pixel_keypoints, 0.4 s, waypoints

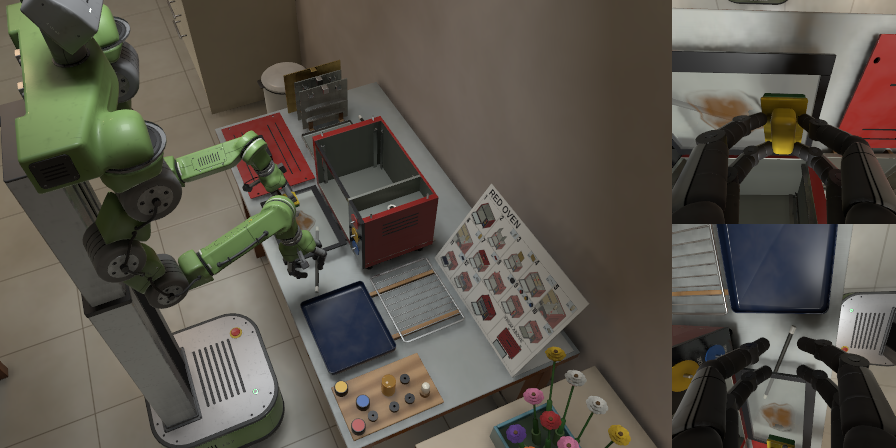R -73 113 1614, 27 54 80, -89 46 -2, 30, tips 18 -23 147, 18 23 147, -18 23 147, -18 -23 147. L -156 -85 1832, 33 50 80, -37 -71 60, 34, tips 18 23 147, 18 -27 147, -18 -18 146, -18 17 145. Base. Camera 1442, -5 -64 -77

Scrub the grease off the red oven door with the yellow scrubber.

R459526500482553500464567500t500500499i500500500m500500500r500500500 L435430505448456502452469507t500467483i500548473m500540476r500463477 B500500500
